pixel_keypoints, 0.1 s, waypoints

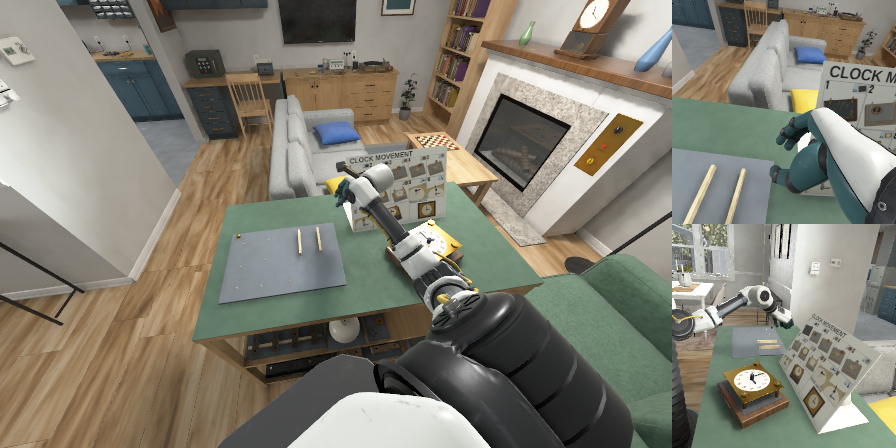R 9 -88 807, -49 58 64, 5 -72 69, 30, tips 14 24 124, 23 69 125, 6 69 125, -10 40 66, -21 39 59. Base. Head -35 46. Camera 698, -1 -69 -72

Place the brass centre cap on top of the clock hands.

R518426501500470496501454506t500500500i500500500m500501500r500500500l500500500 B570597617 E500500
